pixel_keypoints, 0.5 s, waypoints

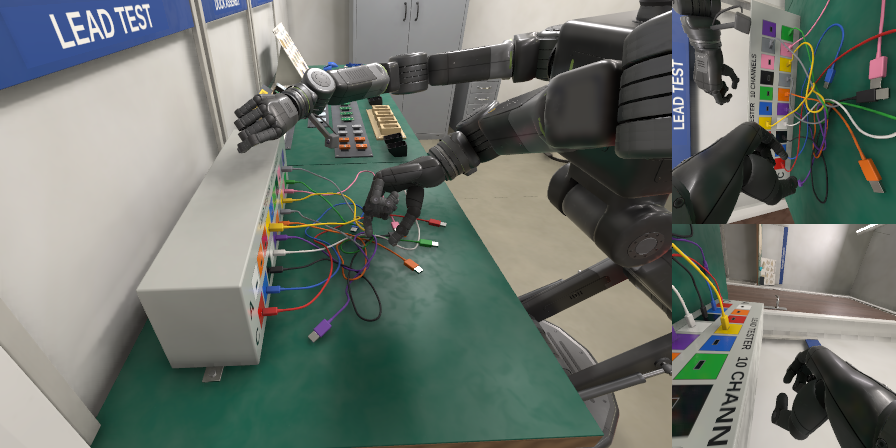R -174 -127 613, -82 57 -6, 20 20 -96, 6, tips 17 31 106, 18 62 108, 6 43 74, -10 40 66, -21 39 59. L 75 15 575, -34 94 -4, 88 30 -37, 15, tips 15 -26 124, 15 -68 126, 7 -44 74, -10 -40 66, -21 -39 59. Base. Camera 431, -2 -83 -56

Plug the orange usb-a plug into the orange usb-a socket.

R456334500401390496400390504t500499500i500500500m500500500r500500500l500500500 L565416538581519543559522516t500500500i500500500m500500500r500500500l500500500 B500500500
